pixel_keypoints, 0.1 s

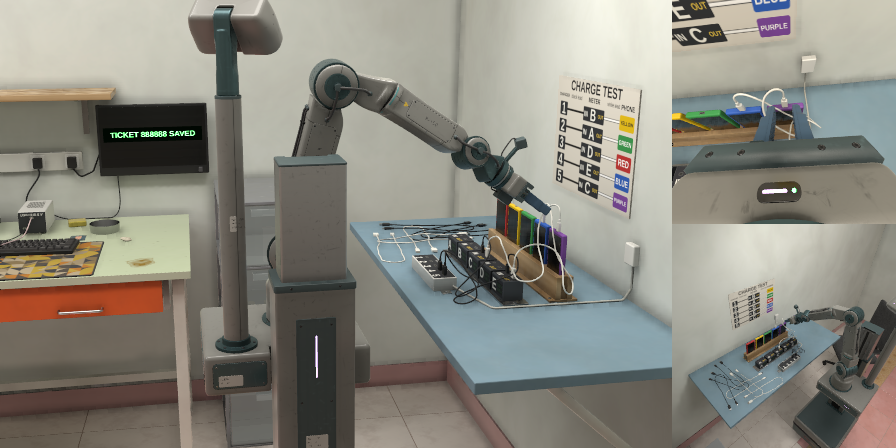R 479 -38 1928, 79 55 28, 17 25 -95, 24. Base. Camera 670, 0 -97 -25

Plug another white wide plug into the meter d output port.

R663420498696461498704466498 B500500500
